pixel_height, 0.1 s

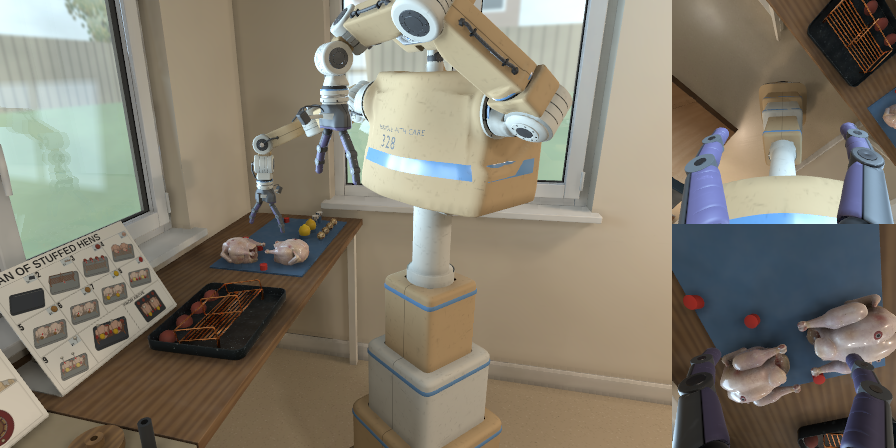R -275 532 1596, -4 100 2, 80 5 -59, 126, tips 0 -81 143, 0 80 143. L -4 206 973, 0 100 0, -55 0 84, 126, tips 0 75 146, 0 -74 147. Base. Camera 659, -1 32 95, 100 3 0

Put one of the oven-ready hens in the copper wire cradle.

R266225126t500500500i500500500 L336172453500500500500 B465471555
